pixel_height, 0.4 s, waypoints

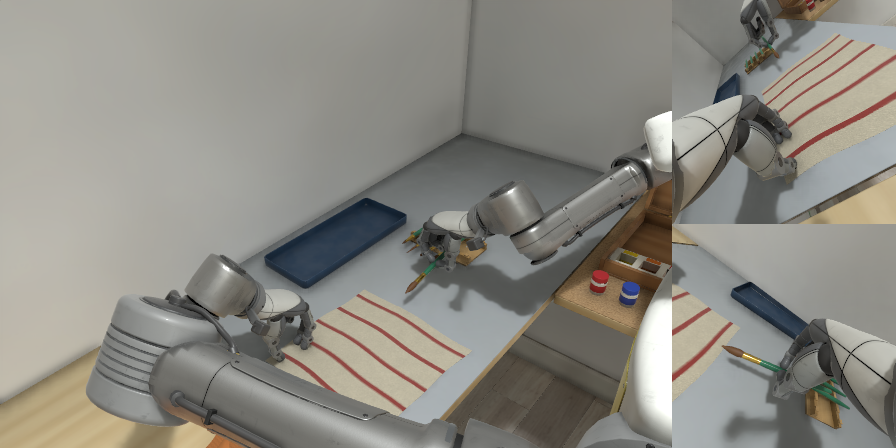R 172 686 919, -12 98 12, -67 -17 72, 0, tips 18 40 122, 19 60 123, 7 48 70, -11 45 62. L -115 730 738, 0 100 0, -70 0 -72, 32, tips 15 -27 134, 26 -75 135, 6 -75 135, -11 -43 72. Base. Camera 747, -2 54 84, 100 5 0

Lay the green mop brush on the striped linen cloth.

R407285061494502494501t500505499i501496498m500500500r500500500 L290347016t500500500i500500500m500500500r500500500 B500500500
